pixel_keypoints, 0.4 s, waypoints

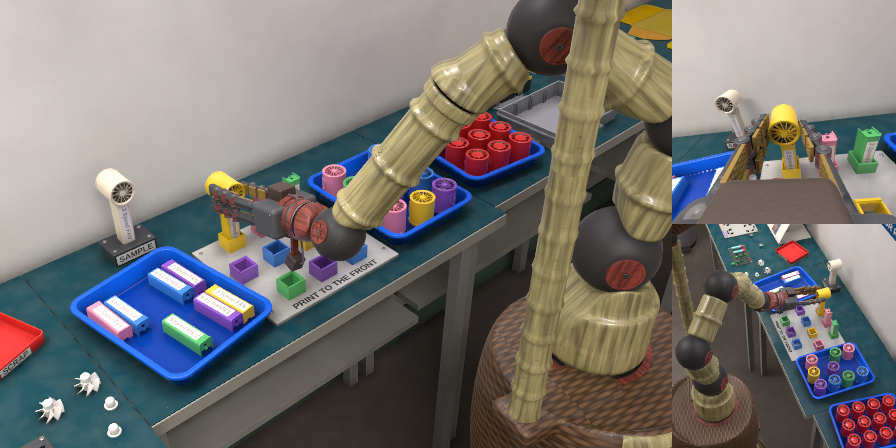R -180 -53 1335, -66 -24 71, 75 -32 59, 47. Base. Camera 1660, -1 -82 -58

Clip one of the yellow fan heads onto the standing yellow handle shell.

R438477501383460503410445499 B500500500
